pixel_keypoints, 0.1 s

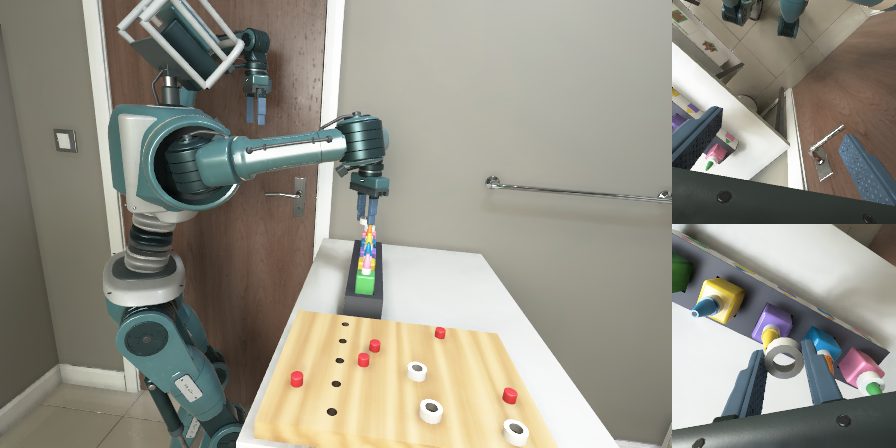R 83 -16 1044, -7 96 29, -57 -27 77, 33. L -236 -305 1105, -7 95 29, -45 -29 84, 110. Base. Camera 479, 7 -95 -29

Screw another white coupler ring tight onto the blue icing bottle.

R535422529538488535526482523 L419278500 B500500500
